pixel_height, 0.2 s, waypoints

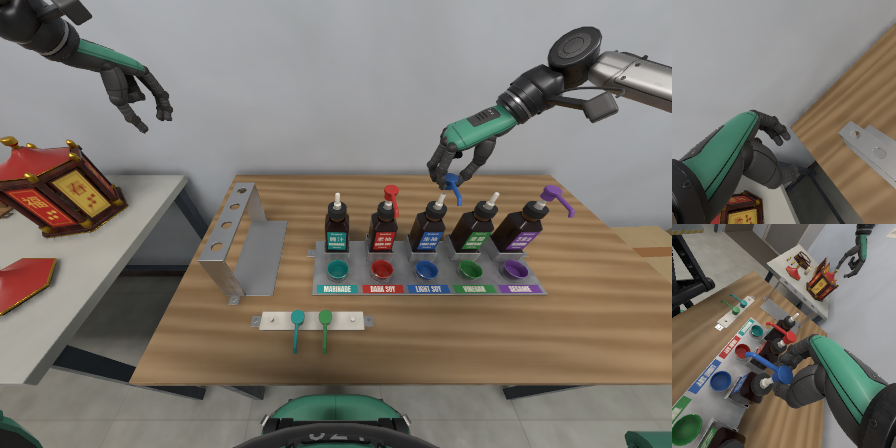R 227 270 366, -1 100 0, -100 -1 0, 15, tips 15 31 124, 24 61 125, 6 61 125, -10 43 56, -22 42 51. L -367 186 457, 1 100 0, -21 0 -98, 39, tips 15 -20 125, 24 -74 125, 6 -74 125, -10 -40 66, -21 -39 60. Base. Head 0 41. Camera 520, 0 73 68, 100 0 0

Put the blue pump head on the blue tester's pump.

R447184240500500500486t503523491i498487496m499487494r500499500l501499501 L151119333t500499500i500500500m500500500r500500500l501500500 B500500500
